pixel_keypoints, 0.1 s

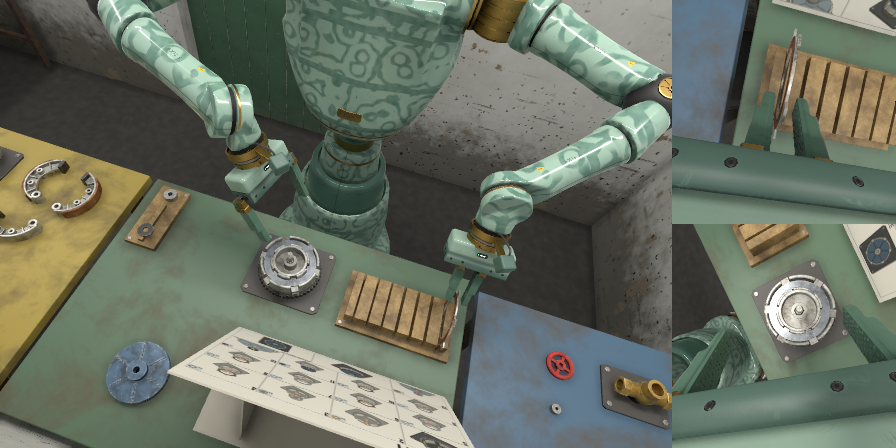R -96 -22 738, 32 70 64, -52 69 -50, 110. L 230 135 763, -24 85 46, -95 -31 8, 19. Base. Camera 807, 10 -54 -84

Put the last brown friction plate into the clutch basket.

R418401500 L646526501615603500625608502 B500500500
